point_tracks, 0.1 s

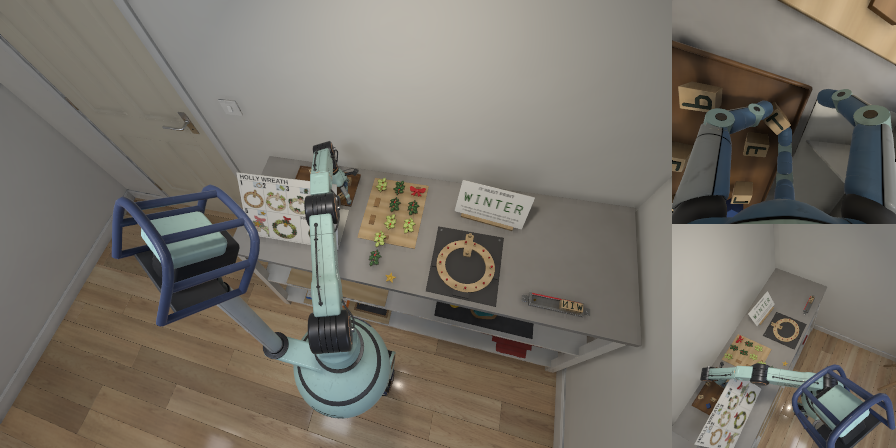R 29 -125 1652, 30 61 73, -48 76 -44, 49, tips 0 -23 146, 44 25 147, -19 13 147. Base. Camera 2266, -17 -47 -87
0: (333.4, 175.1, 1.564)
1: (345.4, 188.8, 1.667)
2: (338.0, 200.2, 1.637)
3: (0.000, -0.023, 0.146)
4: (0.044, 0.025, 0.147)
5: (-0.019, 0.013, 0.147)
base: (0.000, 0.000, 0.000)

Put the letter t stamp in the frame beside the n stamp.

0: (334.7, 170.6, 1.536)
1: (346.3, 186.1, 1.635)
2: (339.8, 195.0, 1.613)
3: (0.000, -0.017, 0.144)
5: (-0.012, 0.003, 0.143)
